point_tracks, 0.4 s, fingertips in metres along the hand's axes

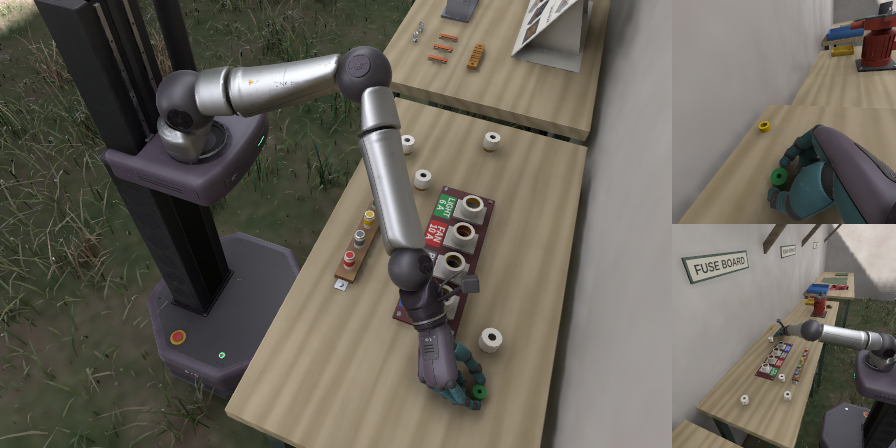R 239 282 837, 69 61 39, -34 74 -57, 17, tips 15 25 124, 15 70 126, 6 43 74, -10 40 66, -21 39 60. Base. Camera 848, 0 -61 -79
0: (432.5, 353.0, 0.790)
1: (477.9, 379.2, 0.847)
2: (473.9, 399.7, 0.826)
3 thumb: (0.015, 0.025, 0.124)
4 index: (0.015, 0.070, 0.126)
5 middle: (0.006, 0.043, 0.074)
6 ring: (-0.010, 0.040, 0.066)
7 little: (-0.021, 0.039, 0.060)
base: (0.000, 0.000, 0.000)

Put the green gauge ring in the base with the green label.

0: (432.4, 353.0, 0.790)
1: (476.9, 383.8, 0.842)
2: (474.8, 394.9, 0.831)
3 thumb: (0.015, 0.035, 0.123)
4 index: (0.015, 0.061, 0.125)
5 middle: (0.006, 0.044, 0.073)
7 little: (-0.021, 0.039, 0.059)
